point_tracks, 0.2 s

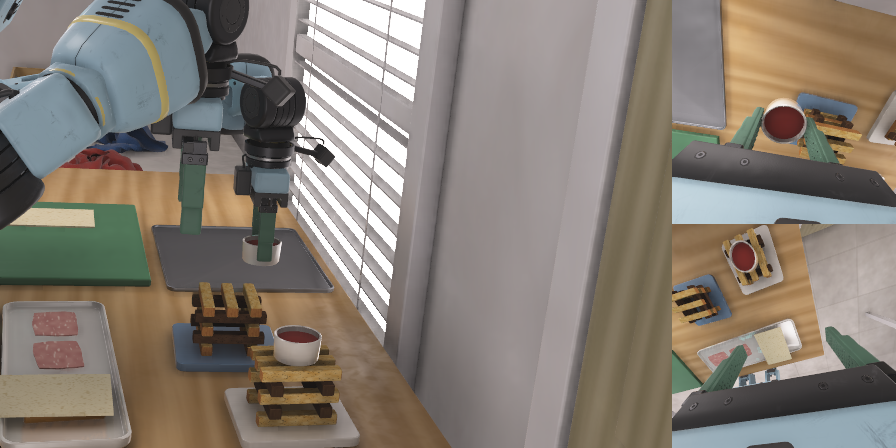R -154 -19 1129, -10 96 28, 15 29 -94, 110. L -107 31 1535, -9 95 28, 19 30 -94, 55. Base. Camera 589, 10 -96 -28
0: (196.3, 92.2, 1.096)
1: (187.1, 188.7, 1.190)
2: (190.1, 222.6, 1.068)
10: (267.1, 163.3, 1.501)
11: (264.1, 253.0, 1.500)
12: (257.4, 236.4, 1.570)
base: (0.000, 0.000, 0.000)

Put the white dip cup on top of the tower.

0: (196.2, 91.9, 1.096)
1: (187.0, 188.4, 1.190)
2: (190.1, 222.4, 1.068)
10: (255.9, 159.7, 1.451)
11: (252.0, 252.0, 1.451)
12: (246.0, 235.9, 1.518)
